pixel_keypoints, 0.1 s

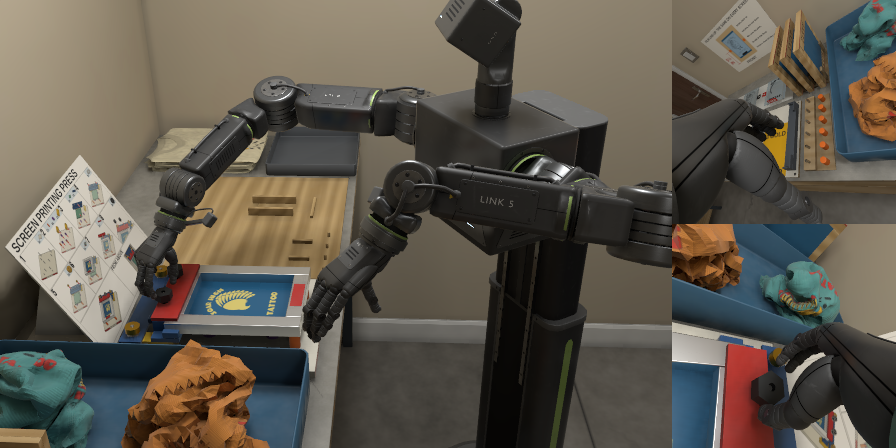R -346 124 1505, 3 88 48, -61 40 -69, 44, tips 12 11 104, 20 67 105, 5 67 106, -8 33 55, -18 33 50. L 10 125 1019, 2 88 48, 89 -23 38, 81, tips 13 10 103, 18 -89 104, 3 -90 105, -11 -90 102, -24 -88 86. Base. Camera 962, -2 -88 -48

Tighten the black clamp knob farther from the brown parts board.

R319522504340587505314611503t499499500i500500500m500500500r500500500l500500500 L504521500 B500500500
